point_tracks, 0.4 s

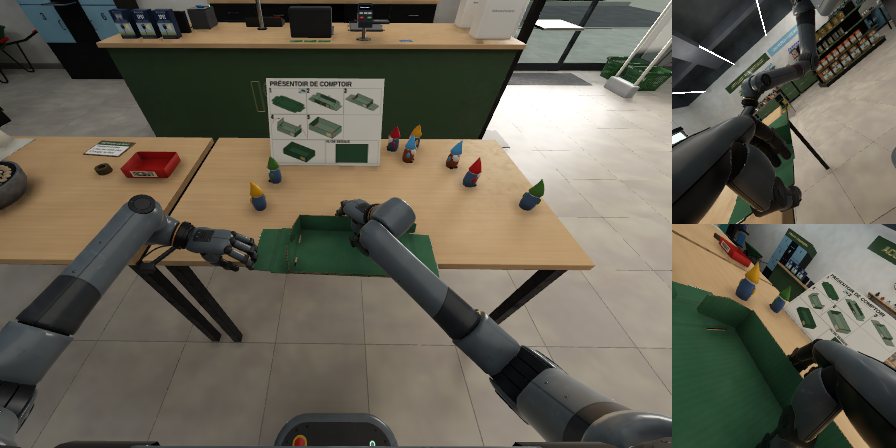R 41 13 738, -9 52 85, -46 -78 42, 96, tips 17 -12 121, 28 100 125, 6 107 125, -18 107 121. L -240 105 647, 44 60 67, -90 27 34, 36, tips 17 -21 124, 26 -73 125, 6 -73 124, -15 -73 121. Base. Head 0 48. Camera 1344, 0 -67 -74
0: (355.6, 203.5, 0.636)
1: (359.2, 243.7, 0.713)
2: (339.7, 212.4, 0.763)
3: (0.017, -0.012, 0.121)
4: (0.028, 0.100, 0.125)
5: (0.006, 0.107, 0.125)
6: (-0.018, 0.107, 0.121)
10: (204.4, 237.5, 0.567)
11: (232.7, 266.4, 0.657)
12: (249.5, 261.6, 0.638)
13: (0.017, -0.021, 0.124)
14: (0.026, -0.073, 0.125)
15: (0.006, -0.073, 0.124)
16: (-0.015, -0.073, 0.121)
base: (0.000, 0.000, 0.000)
head: (0.002, 0.839)

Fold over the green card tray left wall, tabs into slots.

0: (356.5, 209.0, 0.647)
1: (358.1, 245.3, 0.730)
2: (341.2, 217.2, 0.771)
3: (0.018, -0.007, 0.123)
4: (0.028, 0.095, 0.126)
6: (-0.018, 0.106, 0.121)
10: (180.7, 247.5, 0.578)
11: (219.7, 273.4, 0.660)
12: (232.6, 266.7, 0.634)
15: (0.006, -0.073, 0.125)
16: (-0.015, -0.074, 0.121)
